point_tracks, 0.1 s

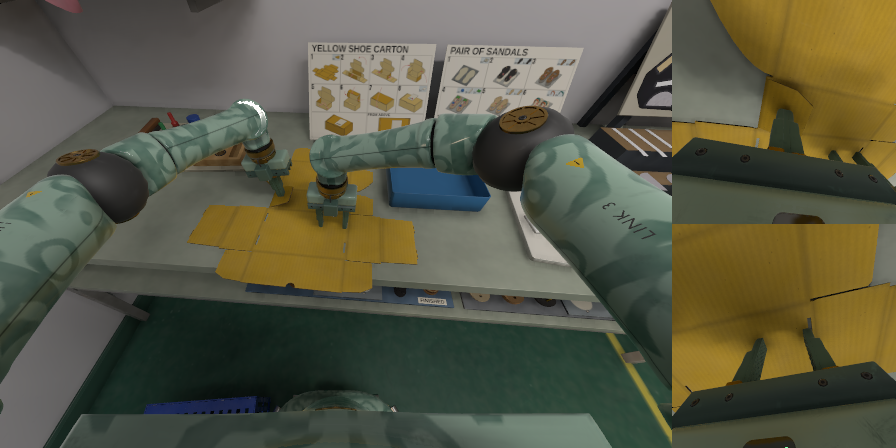R -8 -4 612, 0 62 79, 100 8 -6, 52. L -160 -93 660, 15 62 77, 98 -2 -17, 0. Base. Head 0 52. Camera 494, 0 -62 -79
0: (331.2, 188.3, 0.517)
1: (318.4, 220.5, 0.614)
2: (345.3, 222.6, 0.610)
10: (262.8, 155.0, 0.567)
11: (282.5, 190.3, 0.658)
12: (275.9, 190.6, 0.661)
base: (0.000, 0.000, 0.000)
head: (-0.001, 0.908)

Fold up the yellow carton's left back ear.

0: (331.3, 190.8, 0.525)
1: (318.5, 222.3, 0.621)
2: (345.1, 224.4, 0.617)
10: (262.7, 155.9, 0.571)
11: (282.2, 190.9, 0.662)
12: (275.7, 191.2, 0.665)
head: (0.001, 0.908)
